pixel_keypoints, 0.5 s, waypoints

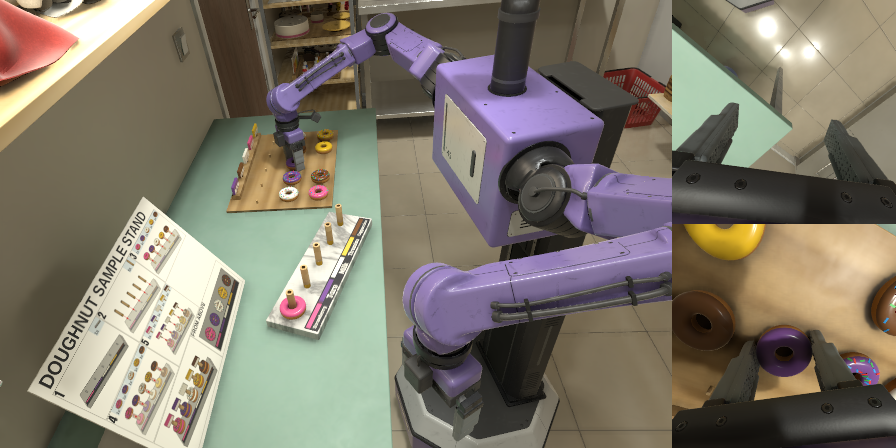R -127 -192 1408, 10 75 65, 52 52 -68, 56. L 141 243 634, 10 75 65, 50 52 -69, 94. Base. Camera 780, -10 -75 -65

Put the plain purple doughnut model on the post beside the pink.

R449344431452393434461406436 L604684500 B500500500
